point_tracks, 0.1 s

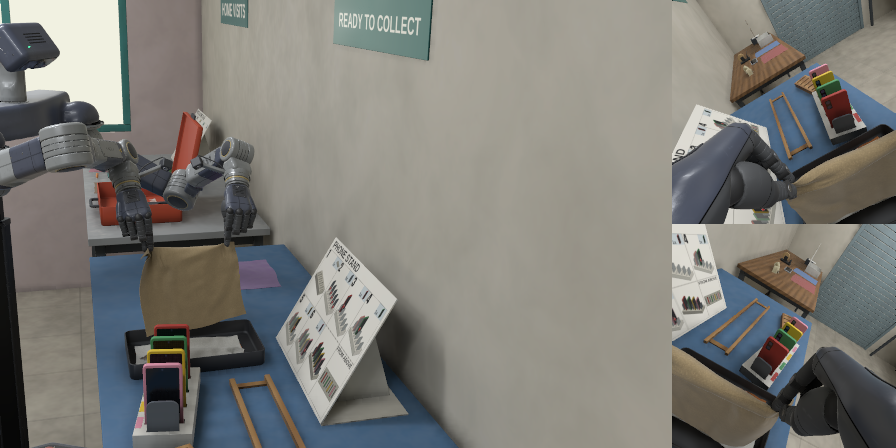R -437 52 1750, 16 96 23, 32 17 -93, 0, tips 6 45 123, 18 47 124, 6 45 65, -10 42 58, -22 41 53. L -261 40 1807, -17 98 13, -32 -18 93, 0, tips 13 -38 126, 17 -51 125, 6 -45 64, -10 -43 57, -22 -41 51. Base. Camera 820, 4 -96 -28
0: (136.8, 195.4, 1.722)
1: (147.7, 244.3, 1.759)
2: (148.5, 246.0, 1.740)
3: (0.006, 0.045, 0.123)
4: (0.018, 0.047, 0.124)
5: (0.006, 0.045, 0.065)
6: (-0.010, 0.042, 0.058)
7: (-0.022, 0.041, 0.053)
10: (234.2, 190.7, 1.792)
11: (225.9, 238.8, 1.816)
12: (227.5, 240.4, 1.798)
13: (0.013, -0.038, 0.126)
14: (0.017, -0.051, 0.125)
15: (0.006, -0.045, 0.064)
16: (-0.010, -0.043, 0.057)
17: (-0.022, -0.041, 0.051)
base: (0.000, 0.000, 0.000)

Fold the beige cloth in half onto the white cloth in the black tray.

0: (136.7, 195.8, 1.723)
1: (147.6, 244.6, 1.760)
2: (148.4, 246.4, 1.742)
3: (0.015, 0.051, 0.122)
4: (0.018, 0.042, 0.122)
6: (-0.011, 0.043, 0.057)
10: (234.3, 192.1, 1.793)
11: (226.1, 240.1, 1.818)
12: (227.7, 241.7, 1.799)
13: (0.016, -0.055, 0.122)
14: (0.018, -0.040, 0.122)
17: (-0.021, -0.041, 0.051)
